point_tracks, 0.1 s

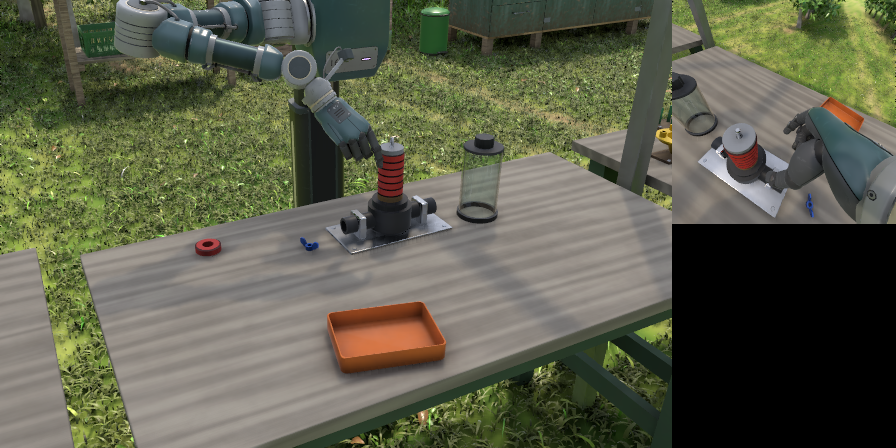R 63 -143 1406, 33 66 67, 59 41 -70, 45, tips 15 6 124, 15 88 126, 6 44 74, -10 40 66, -22 39 59. Base. Camera 738, -1 -88 -47
0: (346.9, 109.6, 1.325)
1: (355.7, 149.2, 1.428)
2: (375.0, 159.8, 1.383)
3: (0.015, 0.006, 0.124)
4: (0.015, 0.088, 0.126)
5: (0.006, 0.044, 0.074)
6: (-0.010, 0.040, 0.066)
7: (-0.022, 0.039, 0.059)
base: (0.000, 0.000, 0.000)

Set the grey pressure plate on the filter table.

0: (354.0, 101.4, 1.317)
1: (361.5, 140.6, 1.423)
2: (384.3, 149.0, 1.381)
3: (0.015, 0.005, 0.124)
7: (-0.021, 0.039, 0.060)
